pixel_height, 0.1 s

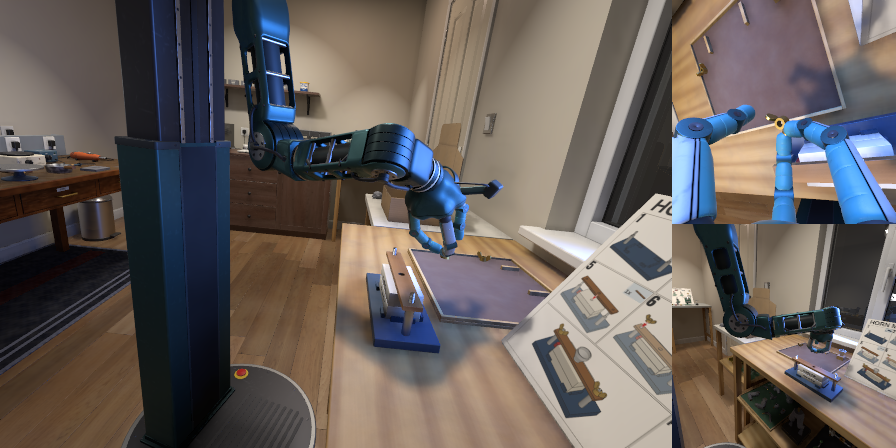R 220 194 561, 39 88 27, -72 48 -51, 26, tips 0 -46 153, 8 4 150, -8 5 150. Base. Camera 309, 3 29 96, 100 -9 0

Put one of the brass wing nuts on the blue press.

R413236123501504500485t500500500i491494494m509494494 B500500500
